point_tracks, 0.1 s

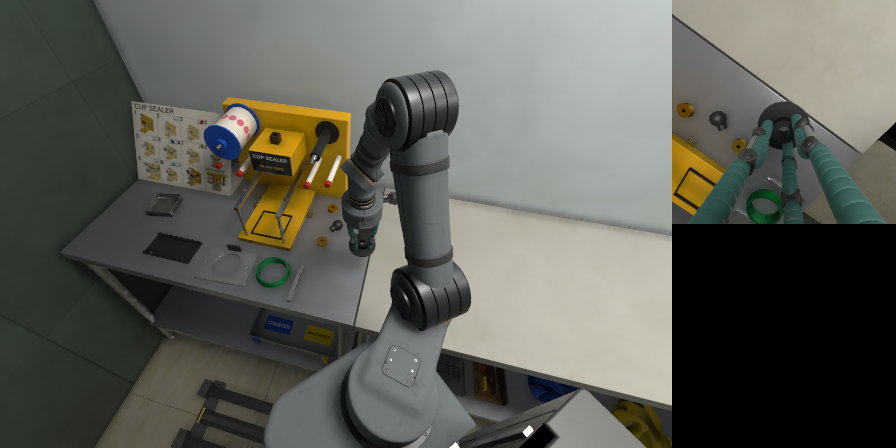R 76 52 872, 7 56 83, 89 33 -30, 33. Base. Head -31 48. Camera 807, 0 -66 -75
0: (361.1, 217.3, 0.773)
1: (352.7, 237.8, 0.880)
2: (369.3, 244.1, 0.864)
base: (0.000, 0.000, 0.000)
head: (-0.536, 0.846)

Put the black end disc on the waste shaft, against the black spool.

0: (351.9, 208.5, 0.742)
1: (352.2, 227.6, 0.852)
2: (359.0, 229.8, 0.846)
